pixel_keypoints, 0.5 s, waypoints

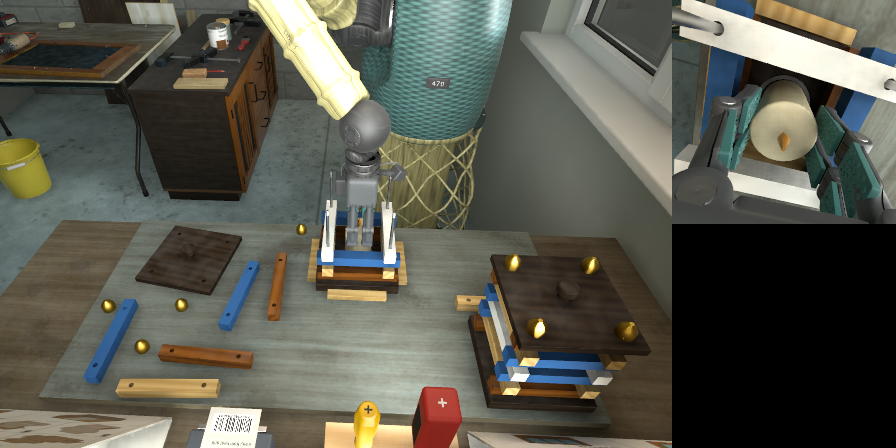R 48 8 847, 0 74 67, -5 67 -74, 53. Base. Camera 1514, 0 -74 -67

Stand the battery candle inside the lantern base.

R525434503522490500522523505 B500500500
